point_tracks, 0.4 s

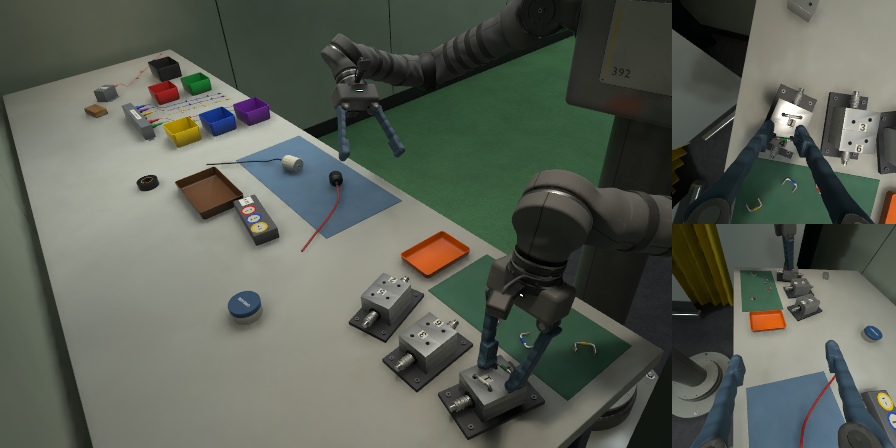R 79 -156 1052, 26 93 -27, -89 12 -44, 124. L 236 205 688, -9 88 46, -59 -42 69, 31. Camera 667, -11 -80 -59
0: (356.4, 103.6, 1.084)
1: (399.0, 149.4, 1.083)
2: (342.2, 153.0, 1.020)
10: (524.2, 298.8, 0.633)
11: (486.5, 356.2, 0.706)
12: (516.2, 378.8, 0.671)

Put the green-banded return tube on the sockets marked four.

10: (524.2, 299.3, 0.633)
11: (483.4, 354.2, 0.710)
12: (519.6, 381.8, 0.667)
